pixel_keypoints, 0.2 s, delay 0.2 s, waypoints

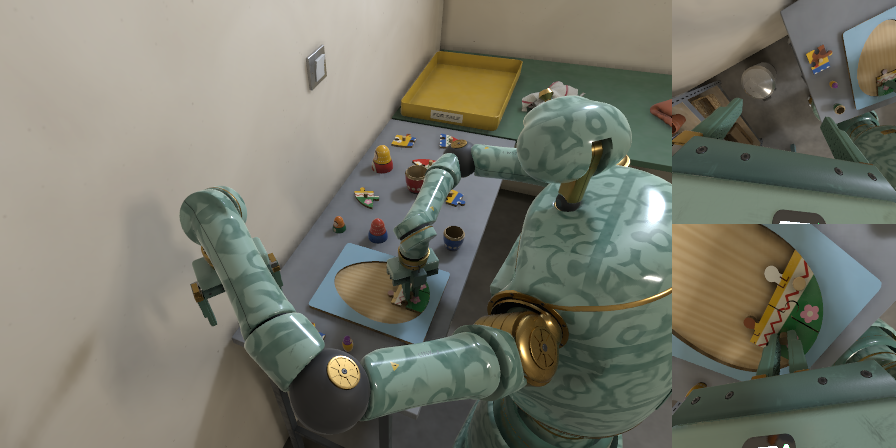R 184 168 1127, 7 72 69, 96 -25 16, 12. L -156 138 793, 8 72 69, 90 -35 26, 110. Base. Camera 939, -8 -73 -68

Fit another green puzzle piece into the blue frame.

R575552501561606499585596503 L393548500444595499373640501 B500500500
